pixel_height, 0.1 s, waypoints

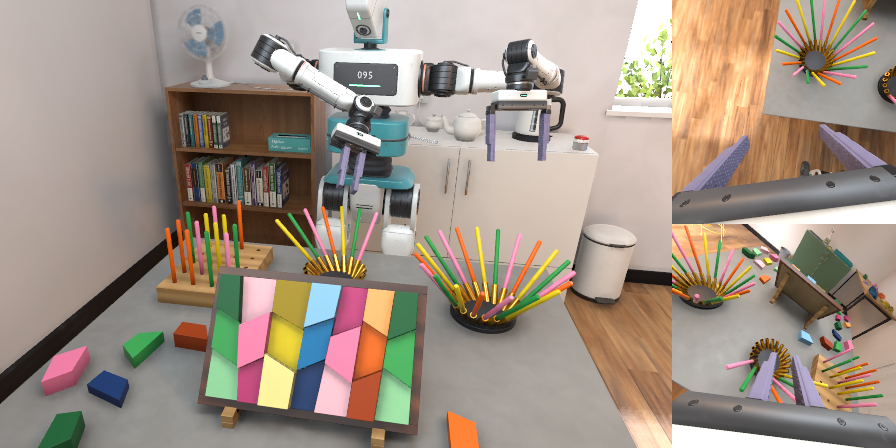R 34 375 1129, -16 62 -77, -91 -38 -12, 28. L 475 307 1187, 3 97 -26, -99 0 -11, 128. Base. Camera 598, 1 39 92, 100 -1 0

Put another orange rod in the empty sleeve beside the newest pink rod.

R309177243507520484500 L516155291500500500500 B500500500
